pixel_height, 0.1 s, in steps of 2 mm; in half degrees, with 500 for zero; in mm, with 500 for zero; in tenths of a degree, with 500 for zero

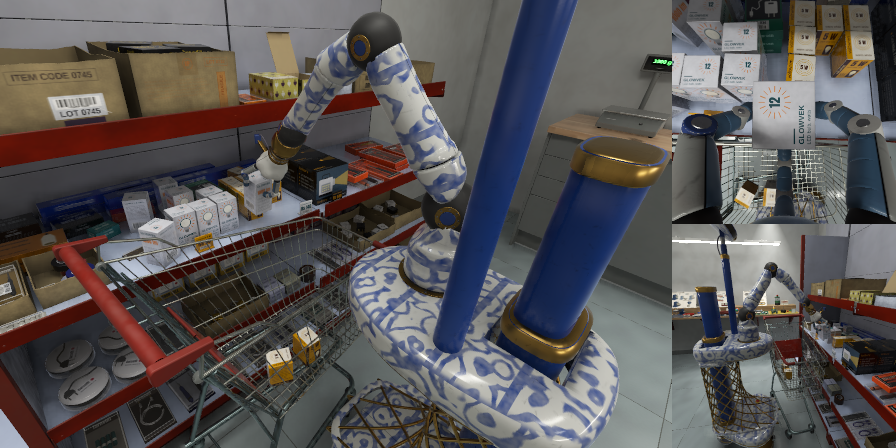R -211 445 981, -45 78 43, 88 31 35, 59, tips 0 -41 147, 36 20 146, -26 16 145. Base. Camera 1413, 2 50 86, 100 -5 0

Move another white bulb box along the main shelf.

R259189476496499495485t500514497i487484495m504498499 B500500500
